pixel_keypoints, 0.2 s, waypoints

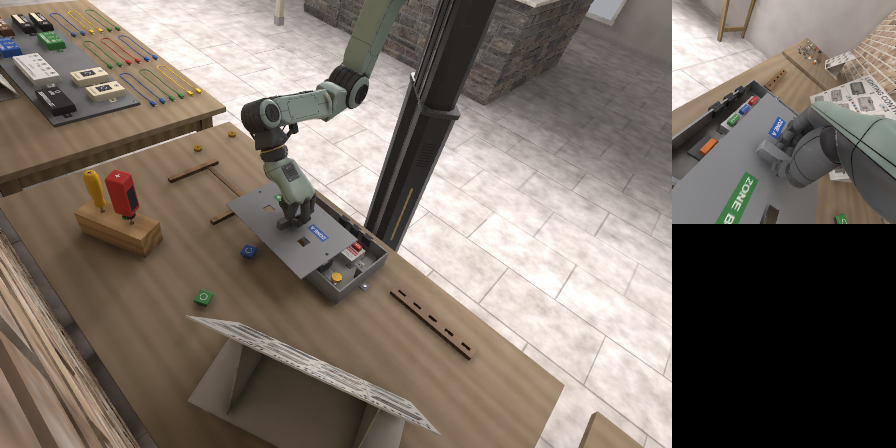R -108 -23 998, -18 68 71, 71 59 -38, 12, tips 20 39 148, 30 70 150, 9 70 150, -13 51 67. Base. Camera 835, 17 -69 -71

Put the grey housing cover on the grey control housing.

R477449486468498484473505489t503532487i497485494m499484492r500500500 B500500500
